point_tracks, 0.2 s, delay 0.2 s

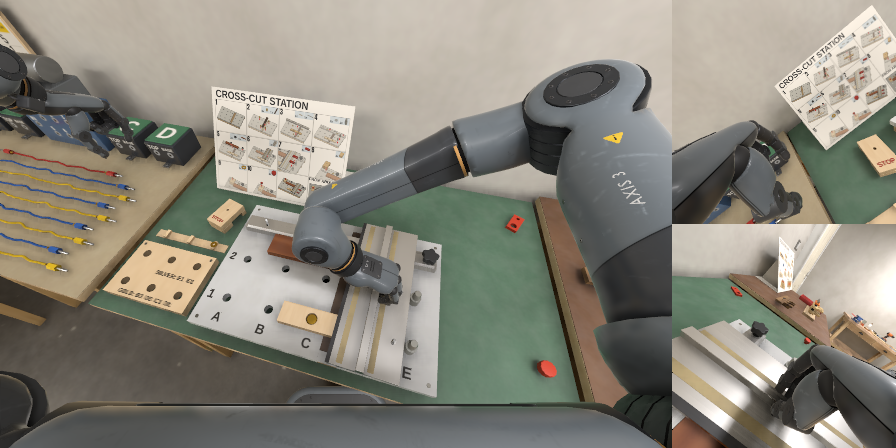R 90 132 561, 8 56 82, 97 15 -19, 10, tips 17 33 123, 25 59 125, 6 59 124, -14 59 121. L -500 -182 584, 1 60 80, -28 77 -58, 28, tips 17 -16 123, 26 -77 125, 6 -44 75, -13 -40 66. Base. Head 0 53. Camera 621, 0 -60 -80
0: (380.5, 259.4, 0.462)
1: (370.0, 282.7, 0.564)
2: (383.7, 285.4, 0.558)
3: (0.017, 0.033, 0.123)
4: (0.025, 0.059, 0.125)
5: (0.006, 0.059, 0.124)
6: (-0.014, 0.059, 0.121)
10: (68.4, 87.7, 0.488)
11: (104.1, 148.6, 0.570)
12: (120.7, 135.8, 0.598)
13: (0.017, -0.016, 0.123)
14: (0.026, -0.077, 0.125)
15: (0.006, -0.044, 0.075)
16: (-0.013, -0.040, 0.066)
base: (0.000, 0.000, 0.000)
head: (0.001, 0.925)

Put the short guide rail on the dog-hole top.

0: (380.1, 260.0, 0.464)
1: (369.8, 283.2, 0.565)
2: (383.3, 285.8, 0.560)
3: (0.017, 0.032, 0.123)
4: (0.025, 0.060, 0.125)
5: (0.006, 0.060, 0.124)
6: (-0.014, 0.060, 0.121)
10: (68.1, 87.7, 0.487)
11: (103.9, 148.6, 0.569)
12: (120.5, 135.8, 0.597)
13: (0.017, -0.015, 0.123)
14: (0.026, -0.078, 0.125)
head: (0.004, 0.925)
